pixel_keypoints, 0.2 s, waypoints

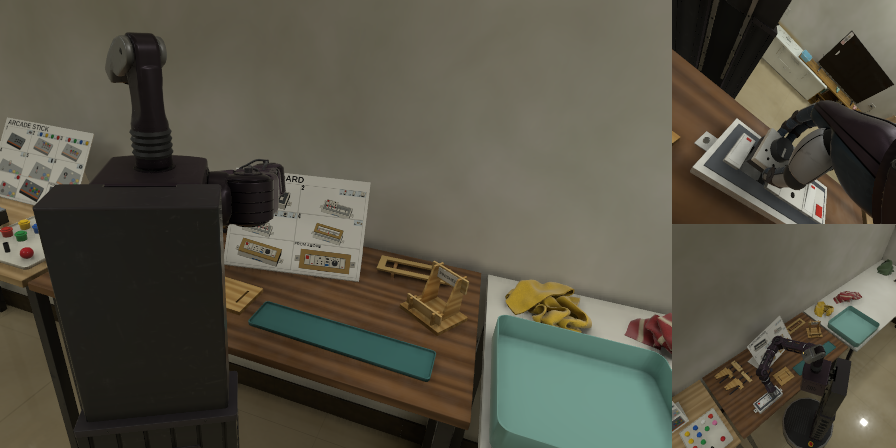R -474 102 1135, -7 90 44, -34 39 -85, 39, tips 13 13 104, 20 65 105, 5 65 105, -9 36 47, -18 35 43. Base. Camera 722, 7 -90 -44

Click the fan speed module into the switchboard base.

R312498500323554495311566505t502525494i499488498m499488497r500499500l500500500 B500500500
